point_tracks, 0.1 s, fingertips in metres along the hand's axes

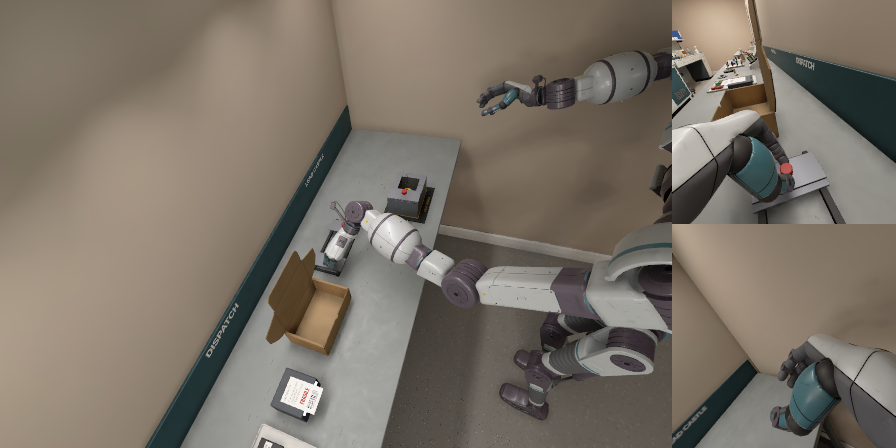R 567 -447 1320, -74 37 57, 7 -79 61, 43, tips 22 26 153, 34 90 154, 9 89 155. L -28 140 1396, -23 49 84, 37 -76 54, 5, tips 21 -39 153, 25 -75 155, 9 -55 90. Base. Camera 1204, -17 -61 -77
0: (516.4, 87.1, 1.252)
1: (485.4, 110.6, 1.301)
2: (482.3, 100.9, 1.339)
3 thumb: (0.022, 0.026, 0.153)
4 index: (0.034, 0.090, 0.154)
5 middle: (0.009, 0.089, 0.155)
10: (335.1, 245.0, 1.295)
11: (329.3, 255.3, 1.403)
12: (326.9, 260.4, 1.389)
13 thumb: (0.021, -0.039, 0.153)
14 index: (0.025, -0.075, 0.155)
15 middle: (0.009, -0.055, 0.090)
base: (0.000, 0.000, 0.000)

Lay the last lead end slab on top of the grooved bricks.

0: (516.4, 87.0, 1.252)
1: (485.4, 110.6, 1.301)
2: (482.3, 100.9, 1.339)
10: (335.1, 244.7, 1.295)
11: (329.1, 255.5, 1.401)
12: (327.2, 259.5, 1.390)
13 thumb: (0.025, -0.073, 0.140)
14 index: (0.031, -0.039, 0.139)
15 middle: (0.009, -0.055, 0.086)
